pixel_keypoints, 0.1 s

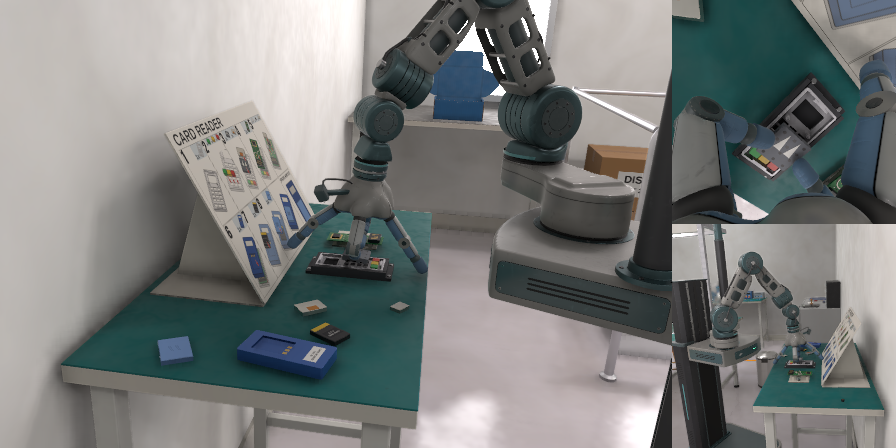R 35 66 1095, -14 93 33, 18 -30 94, 35, tips 0 -27 128, 118 0 143, 0 27 128, -120 0 142. Base. Camera 429, 3 -95 -32

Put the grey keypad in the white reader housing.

R528465502516565504520550499t500501499i501500499m500499499r500500500 B500500500
